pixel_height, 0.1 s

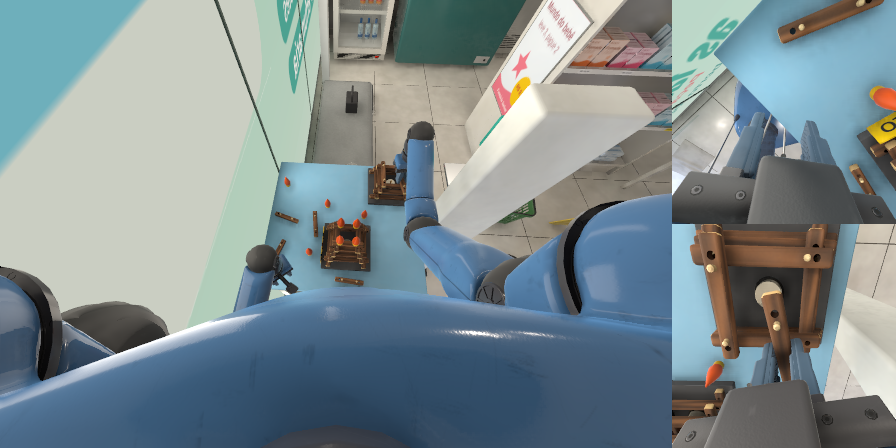R 260 731 531, 0 100 -1, 99 0 15, 17. L -186 775 155, 0 100 0, 80 0 59, 42. Base. Camera 860, 0 91 42, 100 0 0

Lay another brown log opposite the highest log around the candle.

R399171127501519500483 L281276084 B500500500
